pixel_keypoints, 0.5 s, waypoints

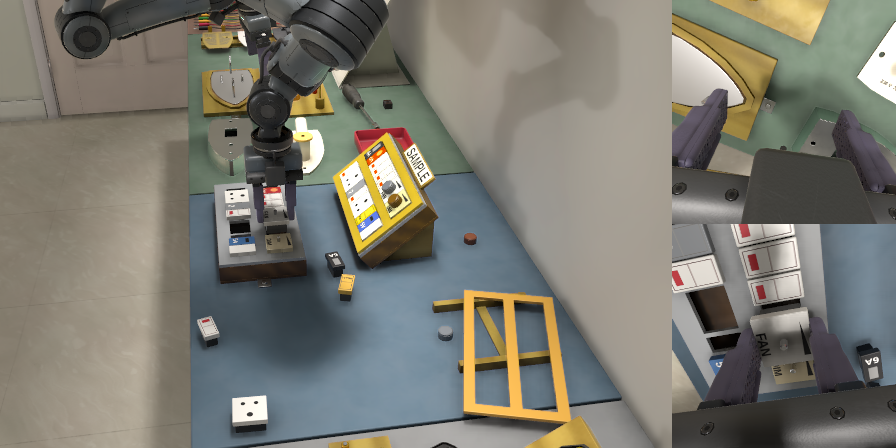R -106 -21 1351, 0 84 54, 99 -8 14, 43. L -175 -380 1777, 6 75 66, 35 60 -71, 94. Base. Camera 789, 0 -84 -54

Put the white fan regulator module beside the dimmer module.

R437408509425499509454495508 L417181500 B500500500
